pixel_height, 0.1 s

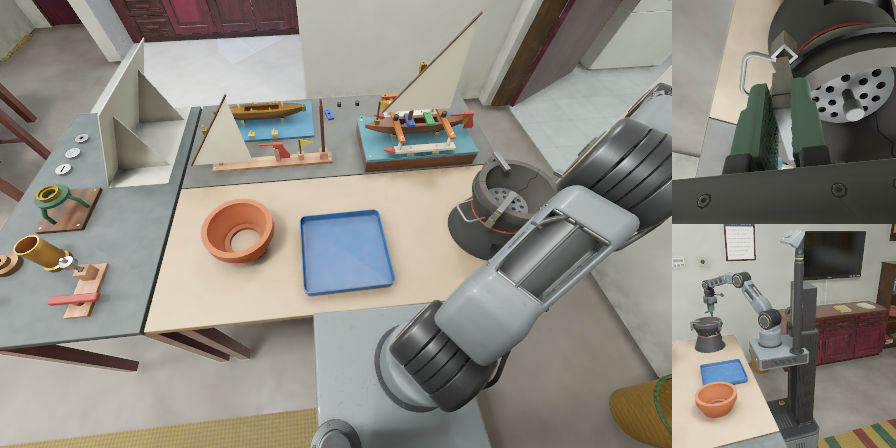R 571 489 430, 0 100 0, -77 0 -63, 13. Base. Head -5 57. Camera 739, -1 84 54, 100 1 0

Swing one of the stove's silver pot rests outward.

R582181250500553500487 B500500500
